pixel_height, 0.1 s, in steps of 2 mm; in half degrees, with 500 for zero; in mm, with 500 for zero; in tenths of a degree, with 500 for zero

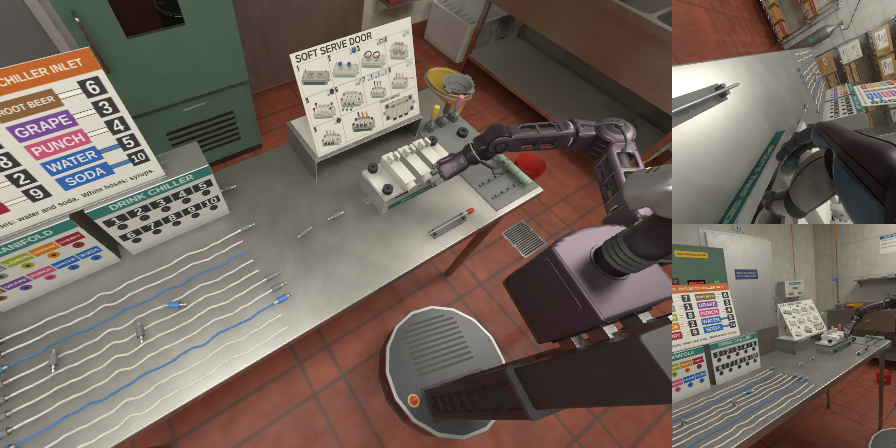R 346 780 636, -20 93 31, -85 0 -53, 35, tips 12 16 104, 20 63 106, 6 63 105, -8 34 55, -18 33 49. Base. Camera 1703, 3 86 52, 100 -4 0

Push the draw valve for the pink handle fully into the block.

R438180461500500500501t500500500i500500500m500500500r500500500l500500500 B500500500
